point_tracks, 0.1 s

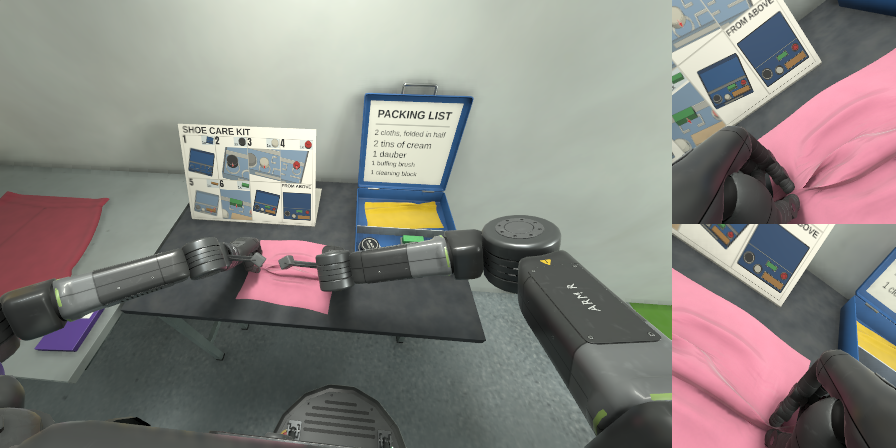R -25 139 702, -9 66 74, 10 -74 67, 1, tips 14 27 124, 18 42 122, 7 44 67, -9 40 59, -21 40 54. L -222 121 719, 9 66 74, -11 75 -65, 0, tips 16 -37 123, 17 -53 124, 7 -45 62, -10 -42 56, -22 -42 51. Base. Head 5 48. Camera 632, 0 -66 -75
0: (329.5, 247.6, 0.612)
1: (325.7, 276.1, 0.695)
2: (326.7, 269.6, 0.709)
3: (0.014, 0.027, 0.124)
4: (0.018, 0.042, 0.122)
5: (0.007, 0.044, 0.067)
6: (-0.009, 0.040, 0.059)
7: (-0.021, 0.040, 0.054)
10: (242.0, 239.4, 0.630)
11: (256.3, 268.1, 0.712)
12: (258.5, 262.1, 0.725)
13: (0.016, -0.037, 0.123)
14: (0.017, -0.053, 0.124)
15: (0.007, -0.045, 0.062)
16: (-0.010, -0.042, 0.056)
17: (-0.022, -0.042, 0.051)
base: (0.000, 0.000, 0.000)
head: (0.086, 0.837)

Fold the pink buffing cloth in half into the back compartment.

0: (329.9, 248.3, 0.616)
1: (326.4, 276.2, 0.700)
2: (327.3, 269.9, 0.713)
3: (0.015, 0.042, 0.121)
4: (0.019, 0.036, 0.120)
5: (0.007, 0.044, 0.064)
6: (-0.010, 0.041, 0.057)
7: (-0.021, 0.041, 0.053)
10: (242.5, 240.5, 0.633)
11: (256.6, 269.2, 0.715)
12: (258.8, 263.3, 0.728)
13: (0.016, -0.044, 0.121)
14: (0.018, -0.047, 0.122)
15: (0.007, -0.045, 0.063)
16: (-0.011, -0.043, 0.056)
17: (-0.021, -0.042, 0.051)
